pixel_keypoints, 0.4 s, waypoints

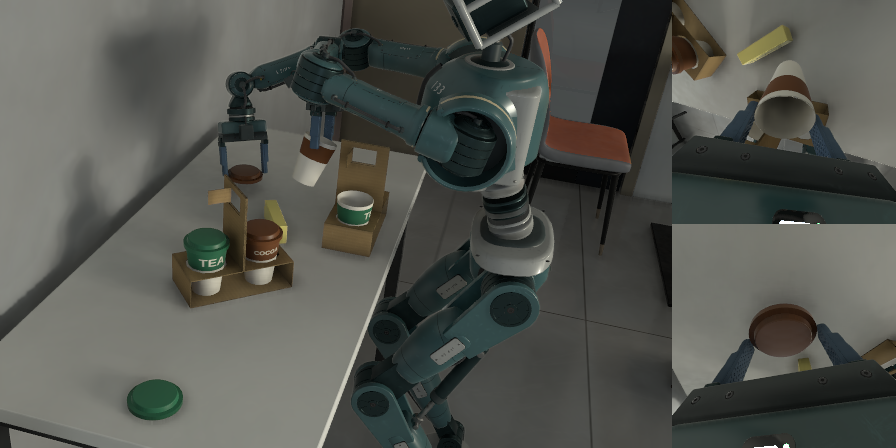R -225 -134 1971, 4 98 20, 93 -11 35, 89. L -34 -186 1834, -9 98 17, 34 -13 93, 71. Base. Camera 900, 9 -87 -48

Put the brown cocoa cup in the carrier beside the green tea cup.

R406345500389421501429415499 L521303510532382497506381514
